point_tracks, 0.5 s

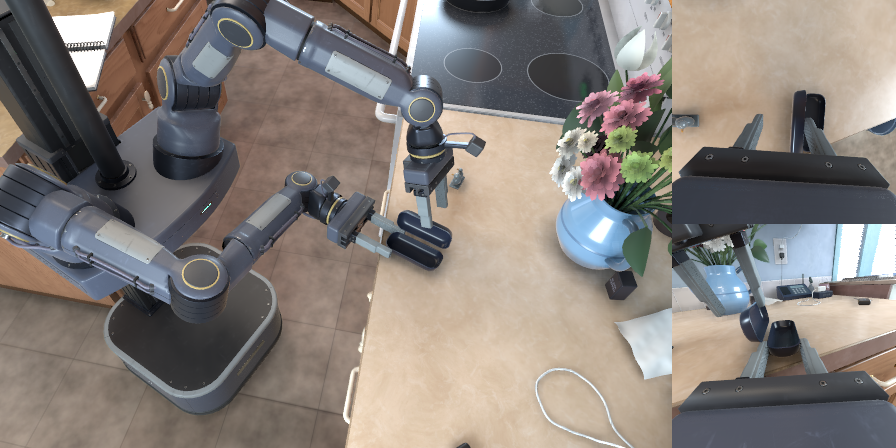R 111 35 953, 84 46 -29, -54 66 -52, 45. L 189 -25 923, 21 80 56, -55 57 -61, 59. Camera 791, 0 -60 -80
0: (340.2, 213.2, 0.988)
1: (399.1, 229.7, 0.970)
2: (383.1, 252.1, 0.936)
10: (427.1, 154.8, 0.856)
11: (424.5, 221.8, 0.898)
12: (442.0, 199.1, 0.947)

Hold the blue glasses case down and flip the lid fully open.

0: (340.3, 212.6, 0.990)
1: (397.1, 232.1, 0.967)
2: (384.8, 249.3, 0.942)
10: (426.0, 153.6, 0.846)
11: (423.7, 221.2, 0.889)
12: (441.2, 198.2, 0.937)
